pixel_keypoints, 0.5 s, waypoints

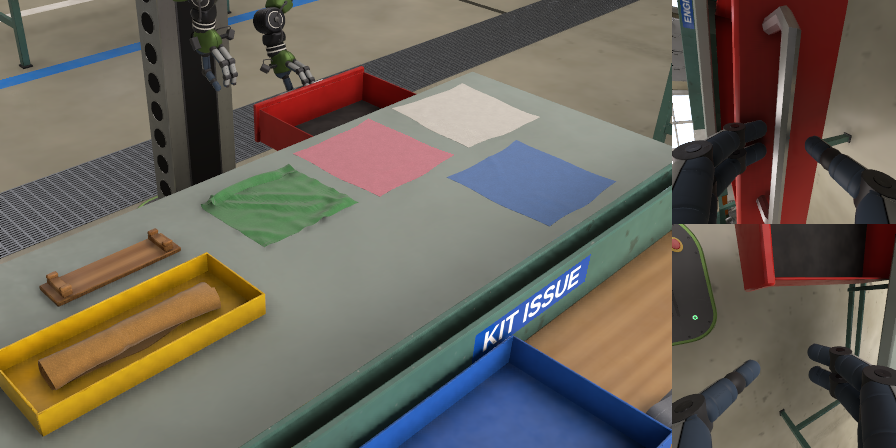R -299 -373 2186, 34 92 18, 62 -8 -78, 44, tips 0 -31 146, 12 30 147, -12 30 146. L -89 -387 2419, 59 77 -26, -35 53 77, 35, tips 0 28 145, 12 -24 147, -12 -23 147. Base. Camera 1724, 2 -84 -54

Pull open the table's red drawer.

R370223500382292498392286501t500503499i500497500m500498500 L442251502462306504470284501t500500501i500493500m500492500
